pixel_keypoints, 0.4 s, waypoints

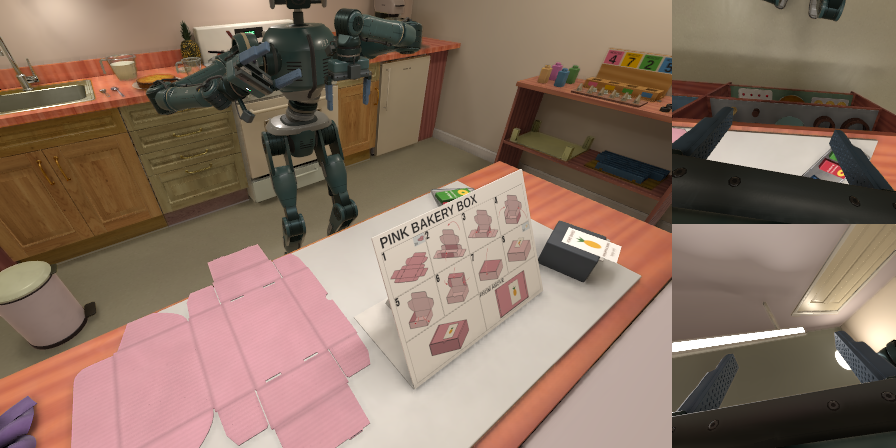R -126 -373 746, 87 -17 -45, 47 5 88, 110. L 37 -369 983, 1 79 61, 91 -27 33, 110. Base. Camera 1426, -1 -79 -61

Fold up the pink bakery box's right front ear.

R439305531478254605487316593 L511254500
